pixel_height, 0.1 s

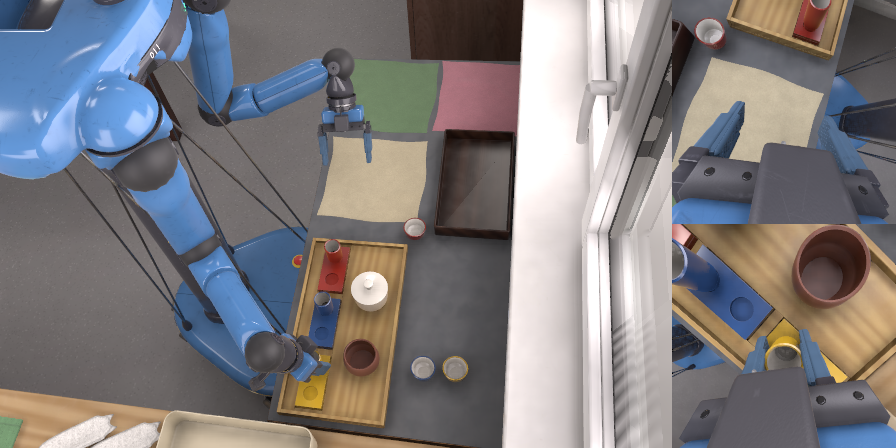R -252 1430 548, 28 93 26, 68 0 -74, 38. L -171 1354 1027, -2 82 -58, -100 0 4, 94. Base. Camera 1479, -12 84 52, 99 14 0

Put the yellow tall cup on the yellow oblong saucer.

R315360048500500500532 L346157125 B500500500
